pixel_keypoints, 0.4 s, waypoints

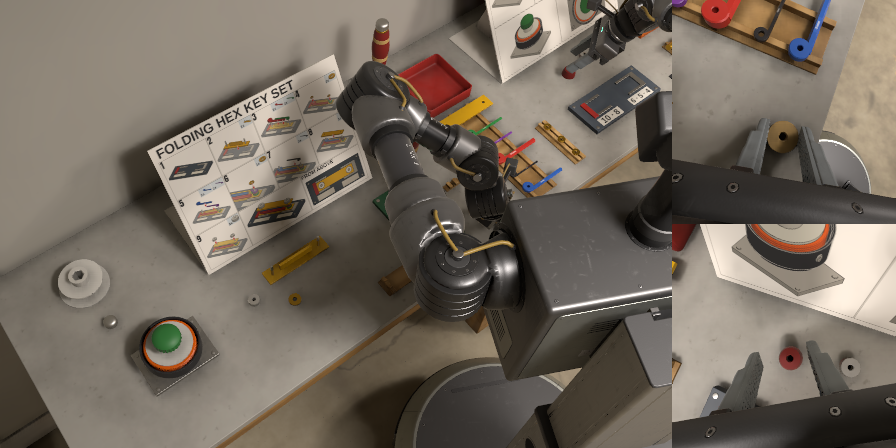R 570 -394 1755, -48 31 82, 33 -81 49, 49. L 357 -21 1577, 35 14 93, 72 59 -36, 32. Camera 1359, 0 -51 -86

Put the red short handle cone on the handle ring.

R775214500 L656468497668486501660477494
